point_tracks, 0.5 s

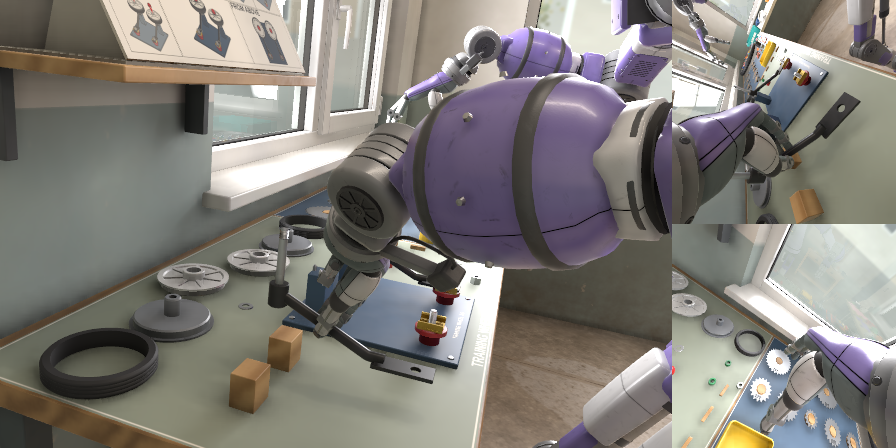R 173 -192 1161, -10 96 27, -94 -18 29, 96, tips 15 -12 123, 21 106 124, 4 106 125, -13 107 122. L -9 106 581, -48 79 37, -34 22 -92, 7, tips 15 -37 124, 23 -59 125, 6 -58 125, -10 -42 56. Base. Camera 349, 10 -96 -27
0: (423.7, 76.2, 1.128)
1: (442.4, 137.3, 1.144)
2: (389.4, 130.1, 1.178)
3: (0.015, -0.012, 0.123)
4: (0.021, 0.106, 0.124)
5: (0.004, 0.106, 0.125)
6: (-0.013, 0.107, 0.122)
10: (384.0, 233.9, 0.537)
11: (321.9, 326.3, 0.569)
12: (330.6, 316.5, 0.594)
13: (0.015, -0.037, 0.124)
14: (0.023, -0.059, 0.125)
15: (0.006, -0.058, 0.125)
16: (-0.010, -0.042, 0.056)
base: (0.000, 0.000, 0.000)

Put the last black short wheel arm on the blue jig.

0: (423.7, 76.2, 1.129)
1: (442.4, 137.3, 1.144)
2: (389.4, 130.1, 1.178)
10: (404.8, 189.0, 0.639)
11: (353.6, 268.1, 0.679)
12: (358.9, 263.3, 0.697)
13: (0.017, -0.054, 0.117)
14: (0.022, -0.049, 0.122)
15: (0.005, -0.051, 0.121)
16: (-0.011, -0.043, 0.056)
